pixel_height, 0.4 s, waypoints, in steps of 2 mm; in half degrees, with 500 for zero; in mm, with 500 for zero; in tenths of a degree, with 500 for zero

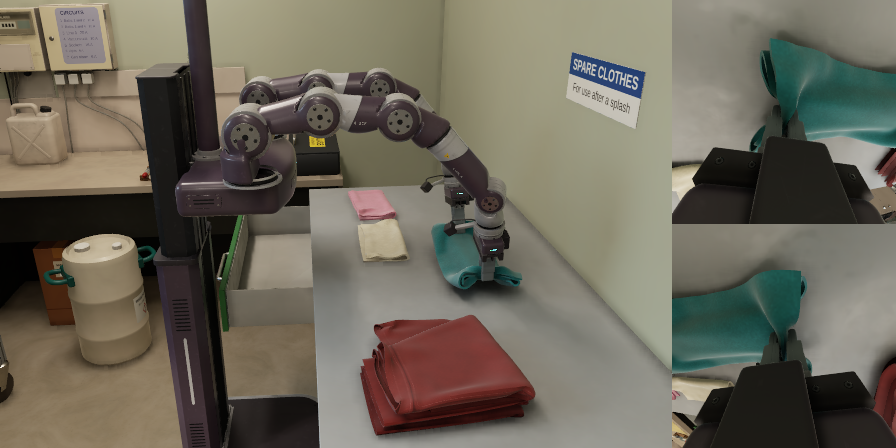R 351 669 1289, 8 97 22, 4 22 -98, 12. L 338 669 1563, 9 97 -22, 3 -22 -97, 11. Base. Camera 1534, -1 38 92, 100 2 0

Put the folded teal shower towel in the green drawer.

R479255456495500499494 L453212456505500499495 B498502500
